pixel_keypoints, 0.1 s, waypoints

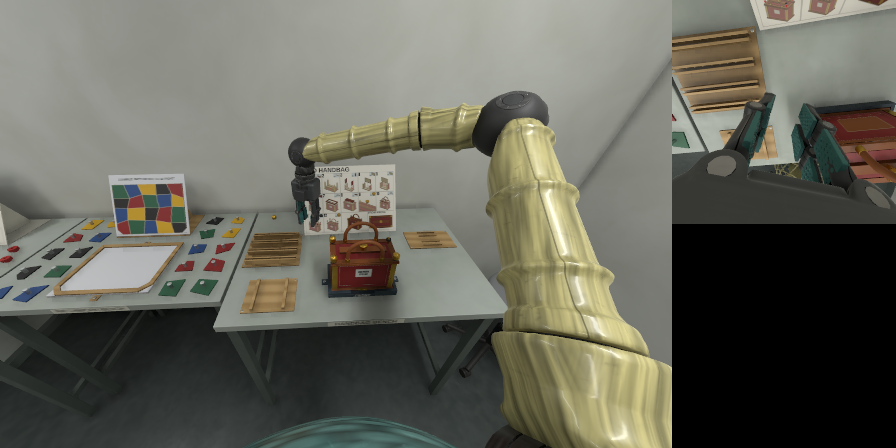R -96 -22 793, 0 81 59, 94 20 -28, 34. Base. Camera 648, 0 -80 -59

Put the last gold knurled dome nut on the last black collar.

R456444572453487557467487578 B500500500
